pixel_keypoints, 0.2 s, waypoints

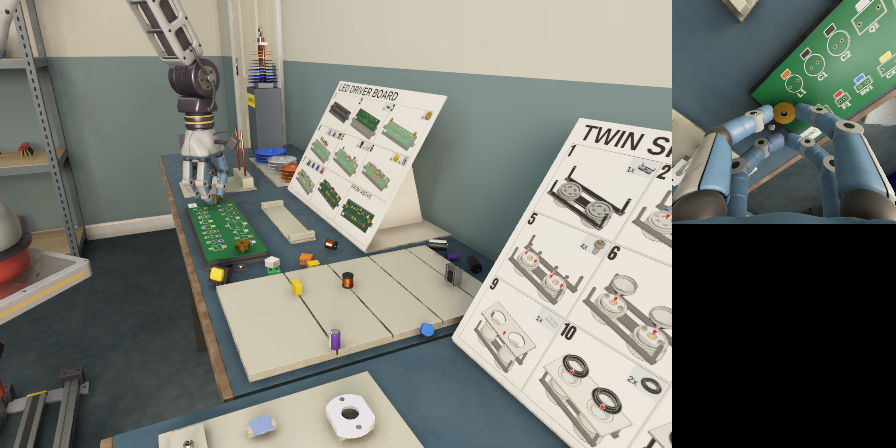R -287 -65 991, 1 93 37, -30 35 -88, 20, tips 18 -17 146, 18 18 146, -18 7 142, -18 -7 142. Base. Camera 339, 0 -93 -37

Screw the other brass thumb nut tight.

R366376500378451503366460497t500497500i500503500m500503500r500497500 B500500500
